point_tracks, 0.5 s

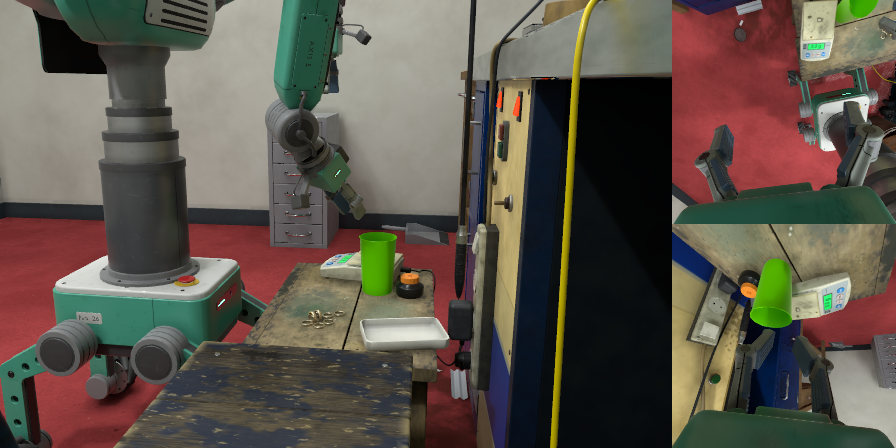R 29 -27 1097, 47 62 63, -66 -24 72, 26. L -16 -289 1311, 0 97 23, -16 23 -96, 116. Camera 779, 0 -97 -23
0: (319.6, 164.2, 1.021)
1: (359.2, 211.1, 1.081)
2: (342.5, 205.5, 1.114)
10: (327.6, 35.6, 1.284)
11: (322.4, 92.8, 1.246)
12: (332.8, 91.9, 1.376)

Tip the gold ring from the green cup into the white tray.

0: (325.4, 173.0, 1.041)
1: (365.2, 214.9, 1.107)
2: (347.5, 210.2, 1.137)
10: (327.0, 35.5, 1.286)
11: (321.7, 92.8, 1.248)
12: (332.1, 91.5, 1.379)
